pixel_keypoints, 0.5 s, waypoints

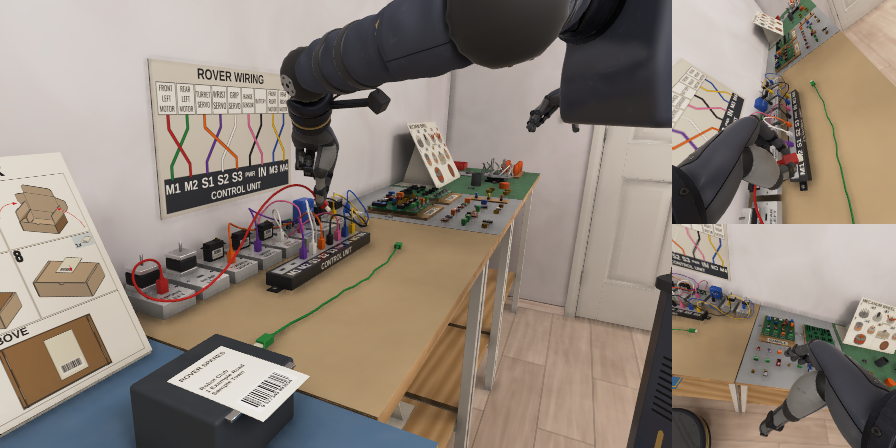R 585 -262 1217, -25 97 0, -72 -19 66, 96, tips 15 -12 123, 21 106 124, 4 106 125, -13 107 122, -28 104 102. L -26 -49 775, -9 95 31, -17 29 -94, 4, tips 17 -32 124, 16 -58 126, 7 -44 64, -10 -43 57, -22 -41 52. Base. Camera 335, 2 -97 -25

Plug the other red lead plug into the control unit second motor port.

R725290500r500500500 L499404574461472604466469593t501485495i502514494m500500499r500500500l500500500 B500500500
